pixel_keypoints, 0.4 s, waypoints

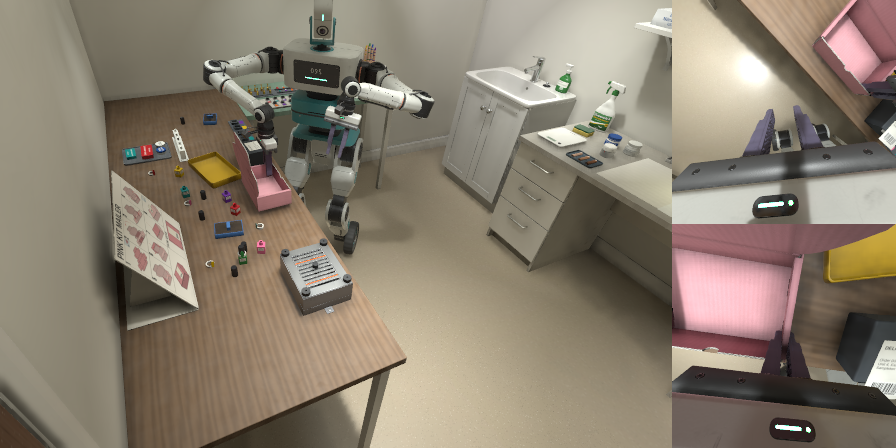R -288 -225 1665, -5 77 64, -45 -59 67, 9. L -7 -281 1532, -23 79 56, -95 -30 4, 36. Base. Camera 953, 5 -77 -64

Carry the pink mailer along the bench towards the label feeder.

R430389509434431503430421512 L503349500491389500504395500 B500500500
